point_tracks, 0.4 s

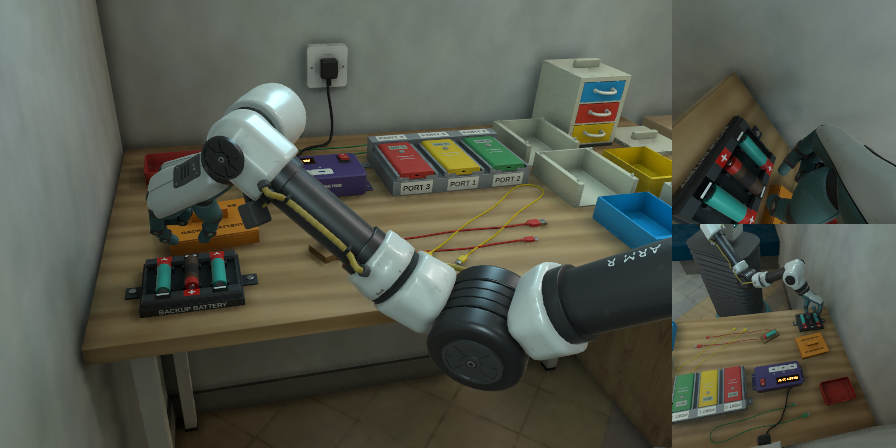R -196 16 749, -10 55 83, -99 6 -16, 13, tips 15 27 124, 16 67 126, 6 44 75, -10 40 66, -21 39 59. Base. Camera 467, 2 -86 -50
0: (174.7, 179.8, 0.650)
1: (199.8, 234.6, 0.752)
2: (174.0, 236.2, 0.746)
3: (0.015, 0.027, 0.124)
4: (0.016, 0.067, 0.126)
5: (0.006, 0.044, 0.075)
6: (-0.010, 0.040, 0.066)
7: (-0.021, 0.039, 0.059)
base: (0.000, 0.000, 0.000)

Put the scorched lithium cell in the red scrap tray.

0: (173.3, 190.0, 0.642)
1: (199.5, 245.9, 0.742)
2: (173.0, 247.8, 0.737)
4: (0.015, 0.067, 0.126)
5: (0.006, 0.043, 0.075)
6: (-0.010, 0.040, 0.067)
7: (-0.021, 0.040, 0.059)
